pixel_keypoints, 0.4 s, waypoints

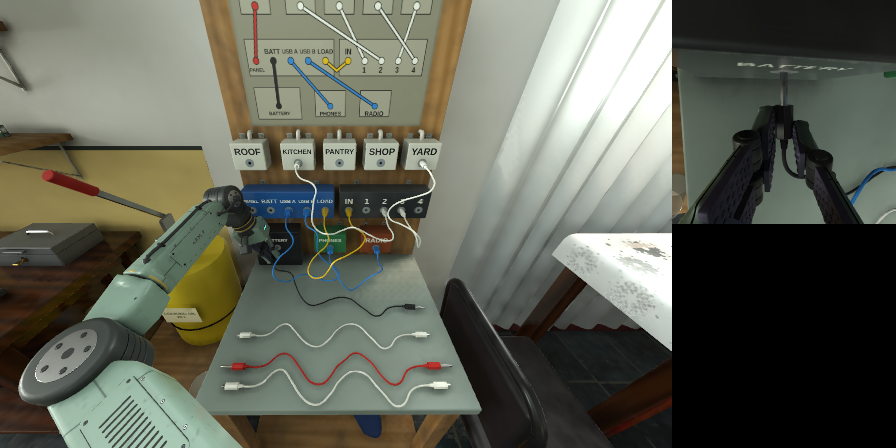R -209 99 733, 29 65 70, 95 -25 -16, 14. Base. Head 0 33. Camera 578, 0 -84 -54

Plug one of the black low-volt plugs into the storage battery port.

R416507512433542509438540512 B500500500 E500500
